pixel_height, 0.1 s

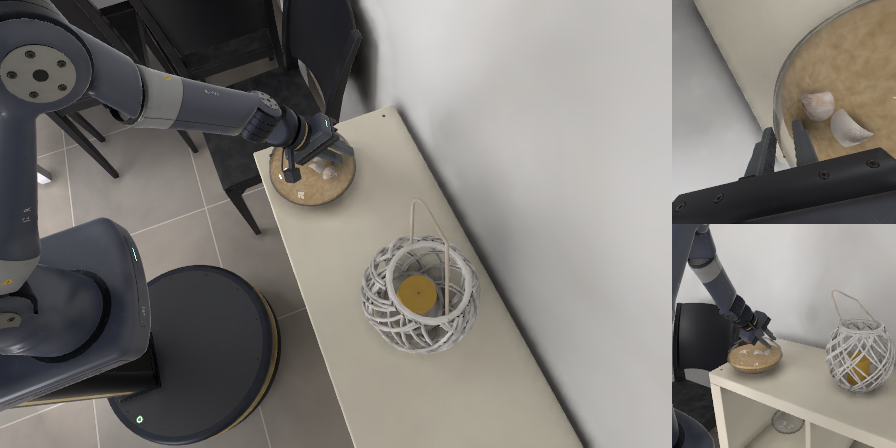R -19 686 433, 65 75 11, -74 66 -12, 23. Camera 765, -5 93 37, 100 5 0

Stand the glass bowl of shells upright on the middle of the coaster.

R338153085500500500500
